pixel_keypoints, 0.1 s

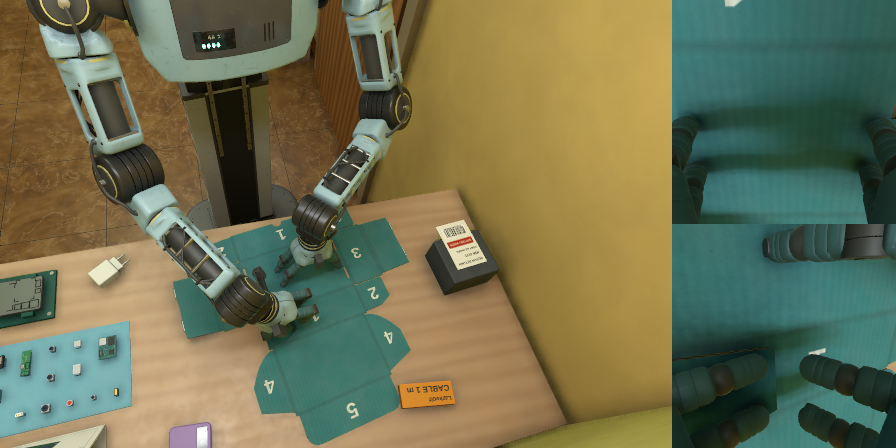R -86 199 921, 33 32 89, 86 -48 -15, 18, tips 19 -17 110, 19 17 109, -19 17 109, -19 -17 109. L -62 98 986, -10 50 86, 92 -28 28, 112, tips 19 66 131, 19 -68 130, -19 -67 131, -19 66 131. Base. Camera 915, 11 -50 -86

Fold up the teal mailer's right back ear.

R425616452442639458459625459t500500499i500500499m500500499r500500499 L475529509497552507447577510t500496501i500505502m500501501r500493503 B500500500
